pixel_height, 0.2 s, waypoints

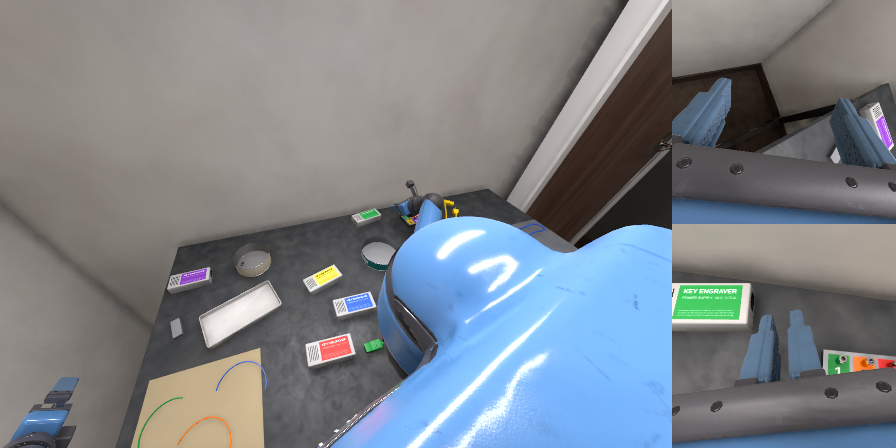R 267 615 813, -37 61 70, 83 -12 54, 14. L -557 564 84, -64 58 50, 26 -45 85, 94. Base. Head -46 41. Camera 694, 0 66 75, 100 0 0

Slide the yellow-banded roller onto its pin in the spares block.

R381206082499478487500 L049412130 B500500500 E500500
